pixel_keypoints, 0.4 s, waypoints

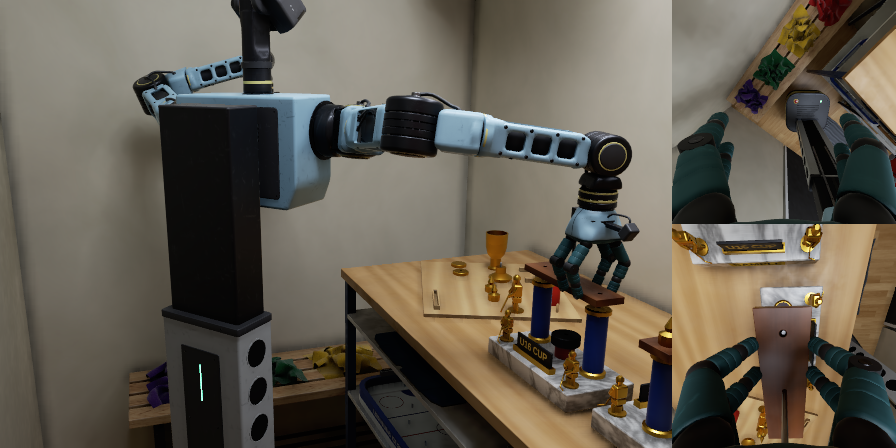R 420 102 1060, -1 97 25, -96 6 -27, 48, tips 19 -33 130, 19 32 131, -19 32 131, -19 -32 131. L -201 -230 1780, 1 97 23, 85 12 -52, 112, tips 19 66 131, 19 -66 131, -19 -66 131, -19 66 131. Base. Camera 534, -1 -97 -23

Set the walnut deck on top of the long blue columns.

R756488501761589499733593503t500513498i500476493m500476493r500525493 L426311500447378500410374500 B500500500
